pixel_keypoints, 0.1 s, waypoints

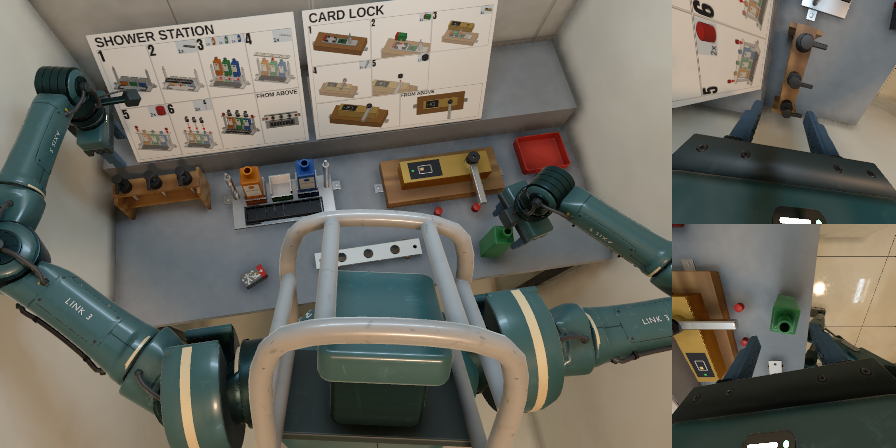R 370 9 987, 0 34 94, 37 87 -32, 70. L -448 -156 947, 1 33 94, 15 93 -33, 58. Base. Camera 1089, 0 -35 -94

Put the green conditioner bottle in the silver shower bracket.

R691475504652487500688525508 L255338501284411500285362501 B500500500
